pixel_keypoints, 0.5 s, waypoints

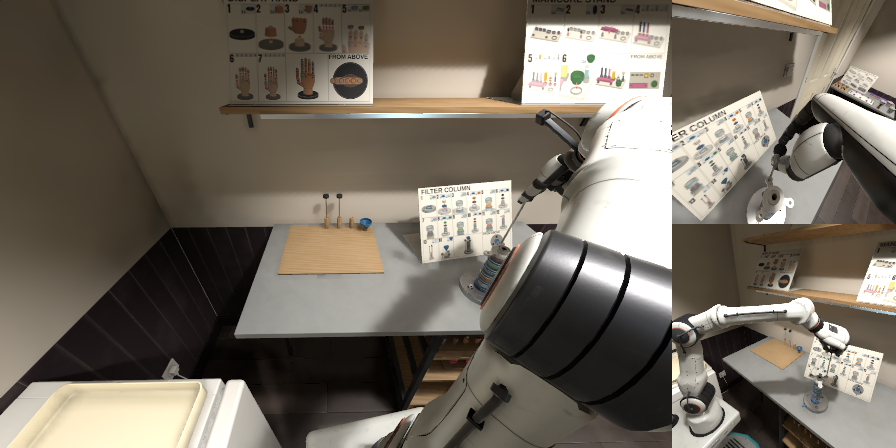R 543 -80 625, -11 53 84, 88 -34 33, 10, tips 22 44 177, 22 86 178, 9 64 89, -14 61 79, -31 59 72. Base. Camera 1553, 0 -82 -57

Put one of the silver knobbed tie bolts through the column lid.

R705464602672501595678499582t501511497i502491497m500500500r500500500l501500500 B500500500
